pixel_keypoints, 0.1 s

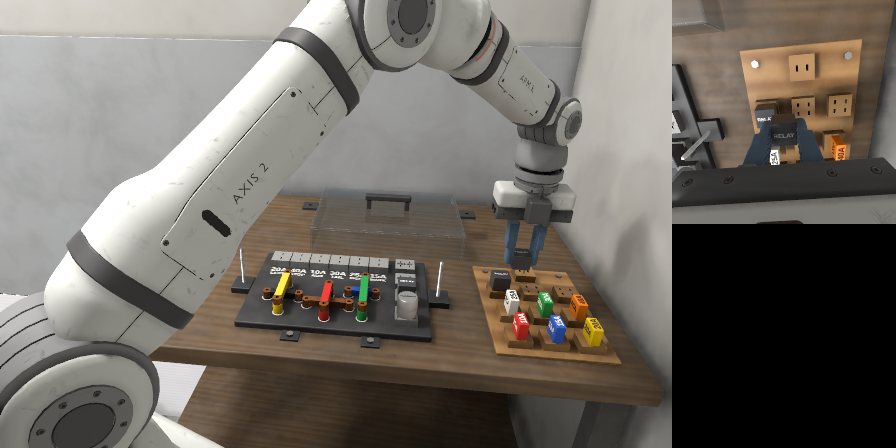R 302 52 778, -1 90 43, 99 6 -10, 27. Base. Camera 458, 1 -90 -43

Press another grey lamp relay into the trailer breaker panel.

R661441507644541504656543508 B500500500
